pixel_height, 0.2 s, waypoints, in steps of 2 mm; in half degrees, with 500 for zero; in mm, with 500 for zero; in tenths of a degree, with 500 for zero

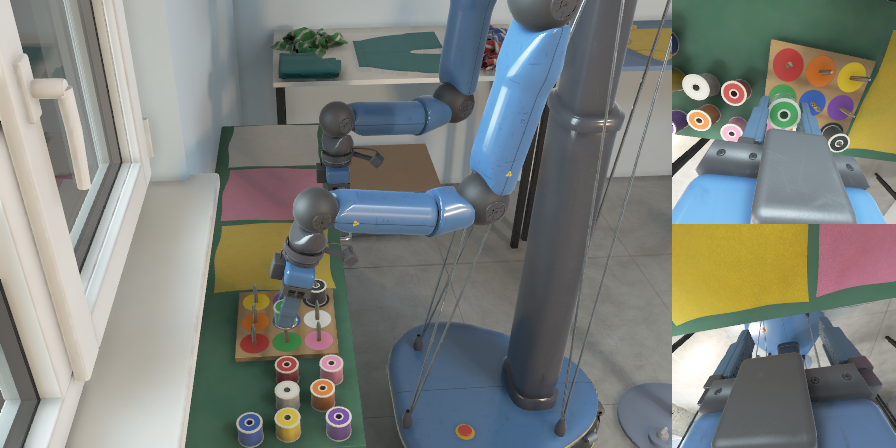R 0 866 1368, 0 100 0, -7 0 100, 94. L -94 846 990, -26 96 -2, -6 1 100, 41. Base. Camera 1682, 0 55 83, 100 0 0

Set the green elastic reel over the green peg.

R336208408 L285313415501500499497 B500500500
